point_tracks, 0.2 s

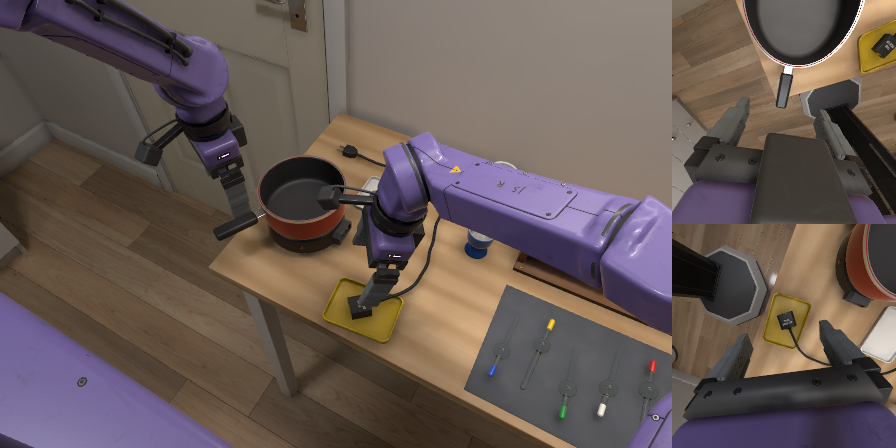R 45 65 706, -23 60 77, -6 -80 60, 94. L -172 -59 746, 3 60 80, 52 67 -53, 94. Camera 741, -3 -60 -80
0: (391.7, 218.3, 0.614)
1: (369.6, 301.4, 0.672)
2: (361.8, 235.8, 0.740)
10: (206.7, 127.4, 0.650)
11: (240.9, 209.3, 0.716)
12: (211.8, 163.7, 0.776)

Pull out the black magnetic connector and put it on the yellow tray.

0: (391.8, 217.1, 0.613)
1: (369.7, 300.6, 0.671)
2: (361.8, 235.0, 0.739)
10: (206.7, 126.5, 0.650)
11: (240.8, 208.7, 0.715)
12: (211.7, 163.1, 0.775)
